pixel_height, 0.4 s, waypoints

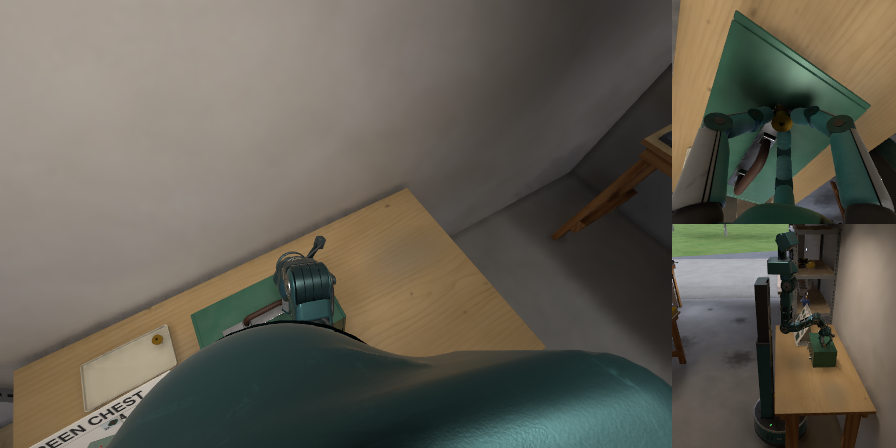R -80 704 250, 0 100 0, 50 0 -87, 23, tips 0 -24 151, 16 9 152, -16 9 152. Base. Head -26 57. Camera 876, 0 84 54, 100 0 0

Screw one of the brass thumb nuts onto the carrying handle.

R301294173500486500496t500502500i500499500m502498499 B500500500
